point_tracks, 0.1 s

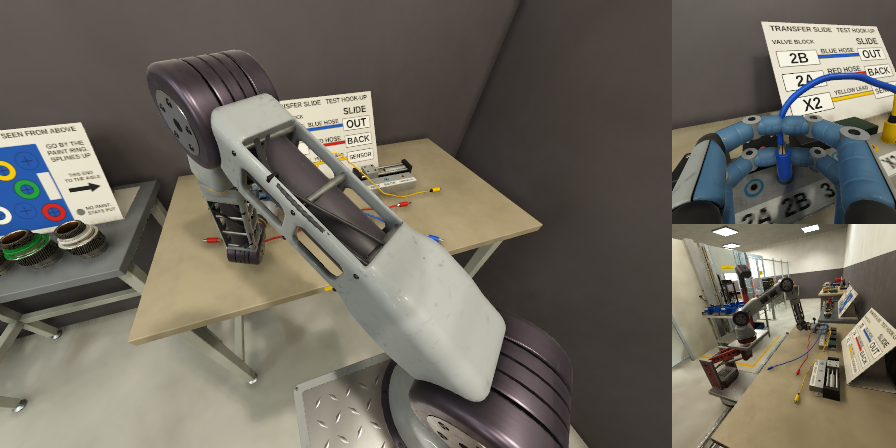R -223 -118 746, 2 -73 69, 100 5 3, 0, tips 19 -6 129, 18 5 127, -18 11 127, -18 -13 129. Base. Head -17 46. Camera 532, 0 -70 -72
0: (258.9, 212.5, 0.663)
1: (265.1, 187.4, 0.746)
2: (271.1, 187.7, 0.746)
3: (0.019, -0.006, 0.129)
4: (0.018, 0.005, 0.127)
5: (-0.018, 0.011, 0.127)
6: (-0.018, -0.013, 0.129)
base: (0.000, 0.000, 0.000)
head: (-0.302, 0.800)

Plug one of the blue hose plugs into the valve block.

0: (259.9, 215.3, 0.672)
1: (265.9, 190.3, 0.754)
2: (271.8, 190.6, 0.755)
3: (0.018, 0.012, 0.113)
4: (0.018, -0.023, 0.103)
5: (-0.018, -0.017, 0.106)
6: (-0.018, 0.018, 0.104)
head: (-0.303, 0.799)
